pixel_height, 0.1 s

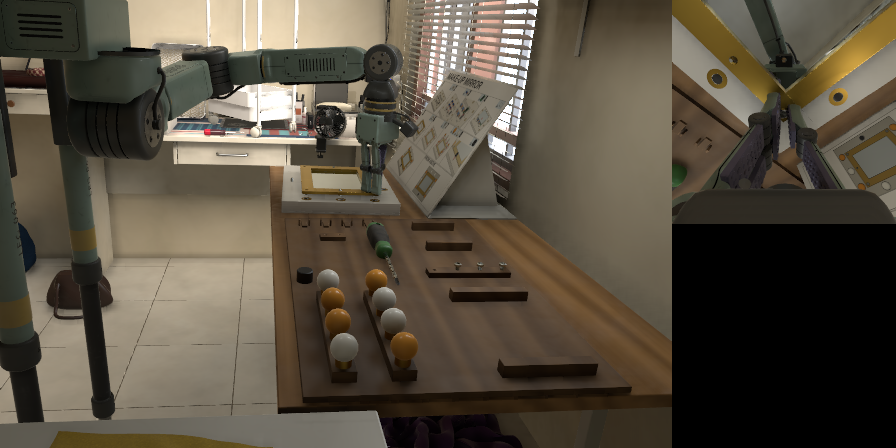R 95 312 1152, 0 100 0, 60 0 80, 7. Base. Camera 366, 2 33 94, 100 -5 0

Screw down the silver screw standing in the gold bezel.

R374183054500560500493 B500500500
